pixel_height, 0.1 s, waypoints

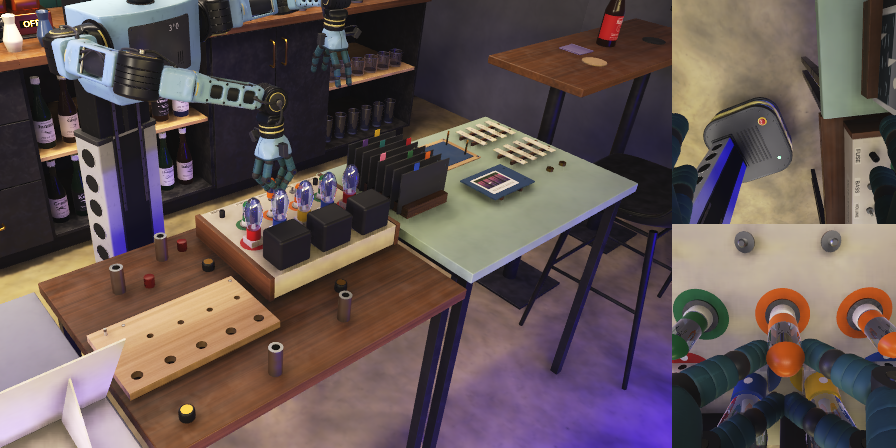R -97 795 1396, 9 99 -11, 76 0 65, 14, tips 18 -15 130, 19 16 130, -19 6 127, -19 -5 127. L 28 647 1808, 0 100 0, 54 0 -84, 112, tips 19 66 131, 19 -66 131, -19 -66 131, -19 66 131. Base. Camera 952, 4 54 84, 100 -7 0

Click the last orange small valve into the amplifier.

R276193142500500500486t500514494i501474487m500486493r500514492 L330073305500500500500 B500500500
